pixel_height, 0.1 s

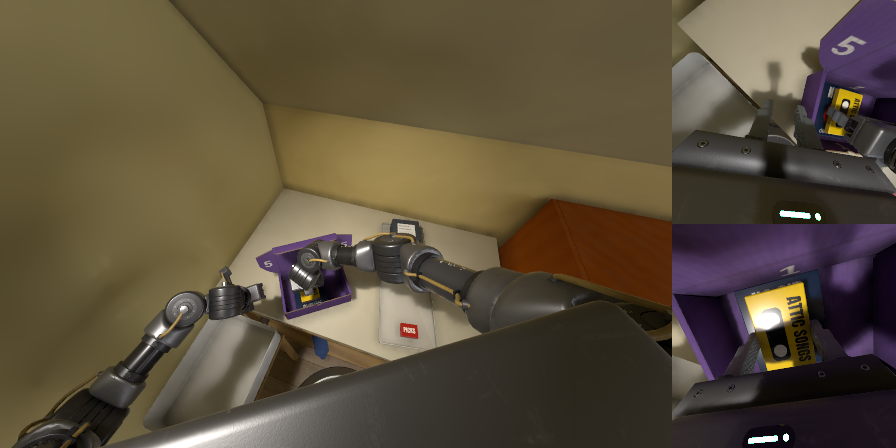R -107 825 350, -6 97 23, 96 0 28, 70. L -272 737 287, 0 90 44, 95 -14 29, 30. Base. Camera 875, 0 78 62, 100 0 0

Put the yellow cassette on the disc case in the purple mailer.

R308287032498500500496 L254293139
